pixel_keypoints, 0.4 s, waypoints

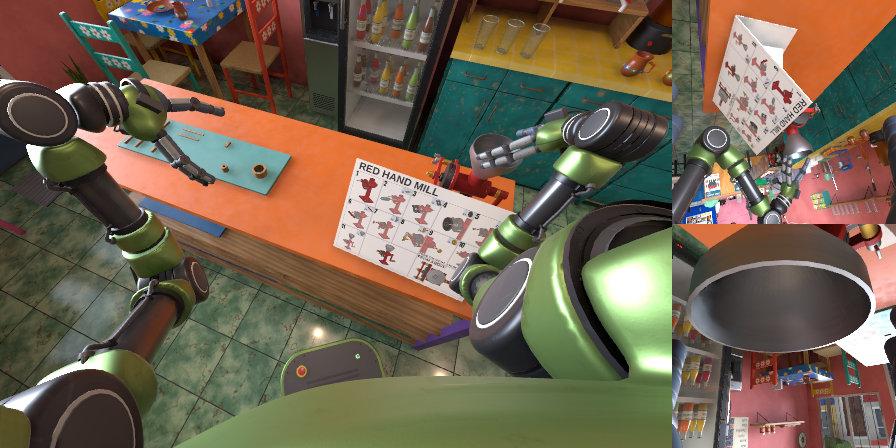R 407 -188 630, -37 -4 93, -79 54 -29, 126, tips 0 -75 145, 12 74 147, -12 74 147. L -246 -158 514, 60 22 77, 7 -97 22, 126, tips 0 75 145, 12 -74 147, -12 -74 146. Base. Camera 782, 0 -50 -87

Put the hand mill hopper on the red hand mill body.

R779337386722344410685387402t500500501i500500500m500500500 L304329500381331500368431500t500500500i500501500m500500500 B500500500
